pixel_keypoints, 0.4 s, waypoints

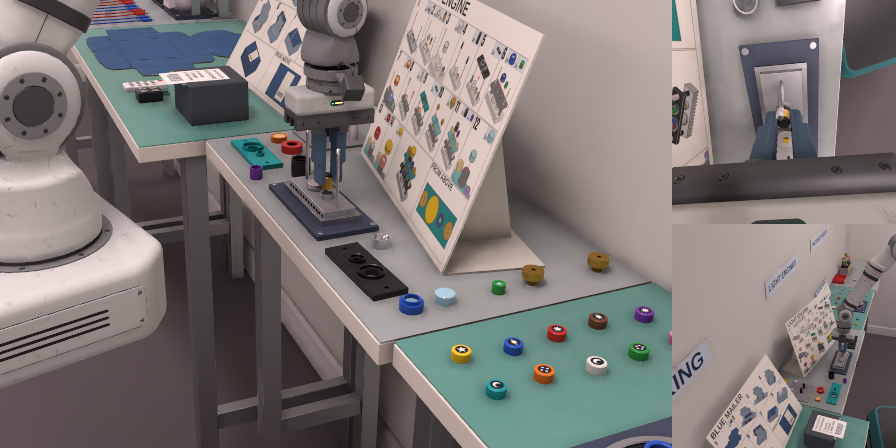R -11 -69 1132, -3 90 43, -92 15 -37, 13. Base. Camera 481, 2 -91 -42

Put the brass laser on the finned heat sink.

R493301502500425501481429503 B500500500
